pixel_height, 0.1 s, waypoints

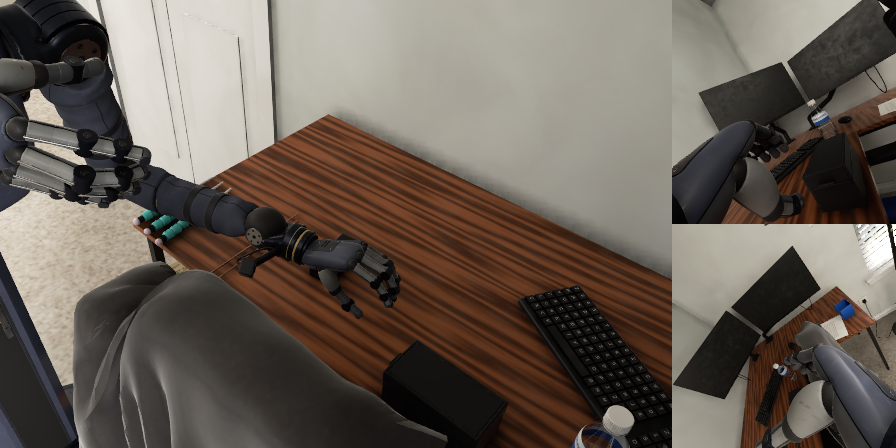R -181 260 443, 79 28 55, 48 27 -83, 96, tips 15 -12 123, 21 106 124, 4 106 125, -13 107 122, -28 104 102. L 74 729 656, 61 68 -41, -64 72 25, 56, tips 15 -11 124, 21 -82 125, 4 -82 125, -12 -83 122, -27 -85 109. Camera 860, 2 65 76, 100 -2 0

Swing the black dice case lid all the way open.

R110111600 L376325103509504491499t500500500i500500500m500501499
